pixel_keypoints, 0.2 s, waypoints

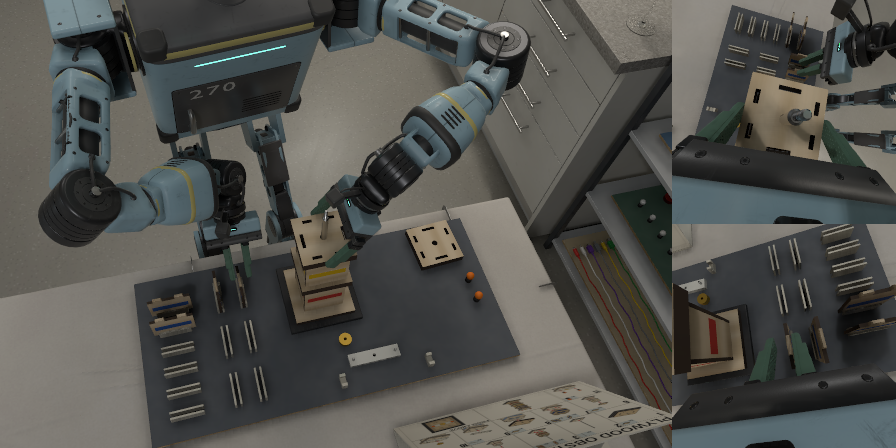R -199 99 1265, 10 91 40, -96 19 -19, 22. L -20 24 1150, -57 55 61, -26 -83 50, 103. Base. Camera 1250, 7 -53 -84

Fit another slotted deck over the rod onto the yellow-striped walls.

R394491500 L526466505482483502496558507 B500500500
